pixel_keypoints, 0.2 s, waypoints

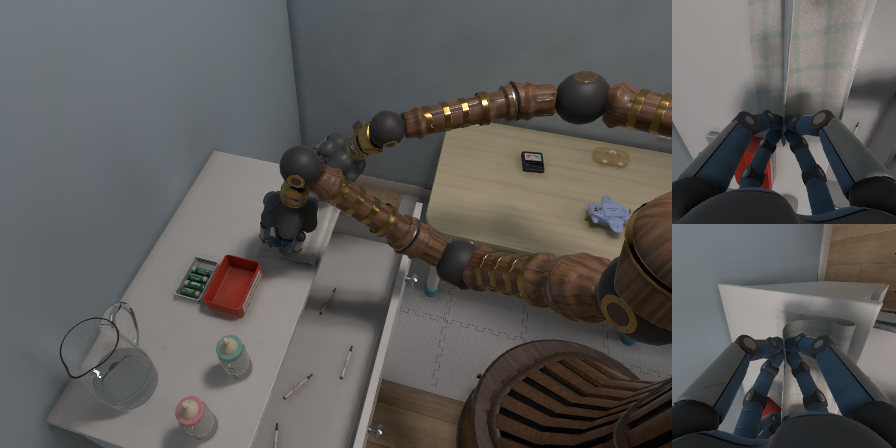R -61 -123 1295, -62 31 72, 32 94 -13, 8, tips 0 -13 179, 13 1 179, 1 14 180, -11 0 180. L -126 40 1177, -20 53 82, 86 -30 41, 4, tips 0 12 177, 11 -1 177, 2 -12 178, -9 1 177. Camera 1209, -2 -60 -80

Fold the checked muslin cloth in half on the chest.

R496407514467428513471438514t500503499i499499499m499497499r504501498 L440484518442525514437529518t500482489i476501483m498527482r525499482
